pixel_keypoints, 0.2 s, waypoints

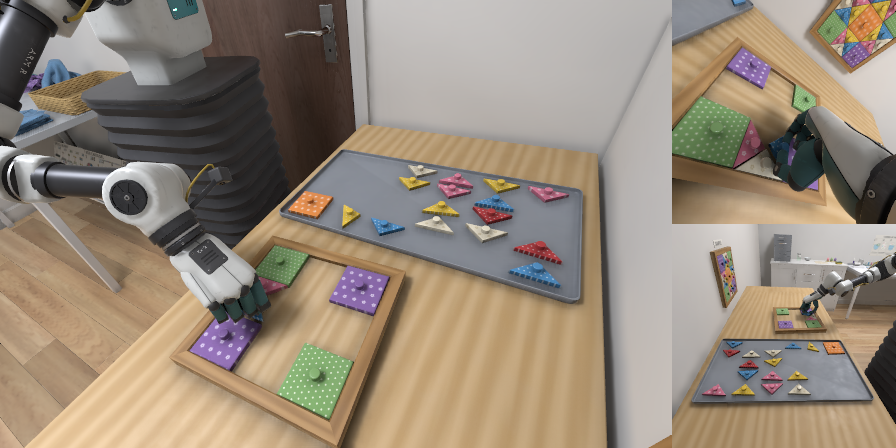R -137 130 503, 11 75 65, 81 31 -50, 3, tips 17 33 106, 18 59 107, 7 44 70, -10 41 62, -21 40 56. Base. Camera 440, -11 -75 -65

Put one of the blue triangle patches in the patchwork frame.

R388549511410622507418630512t500500499i500499499m500500500r500500500l500500500 B500500500
